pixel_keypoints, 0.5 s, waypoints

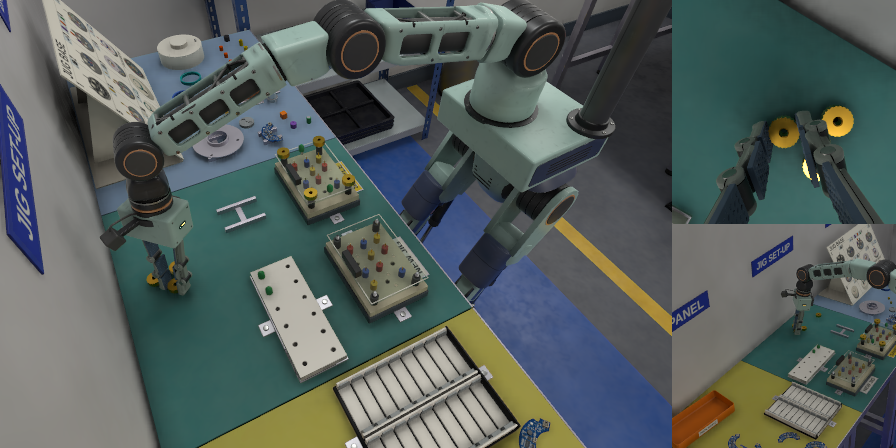R -302 105 858, -5 75 66, -95 -23 20, 26. Base. Camera 756, 0 -64 -77

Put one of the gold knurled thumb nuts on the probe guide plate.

R329465434349547444338545436 B500500500
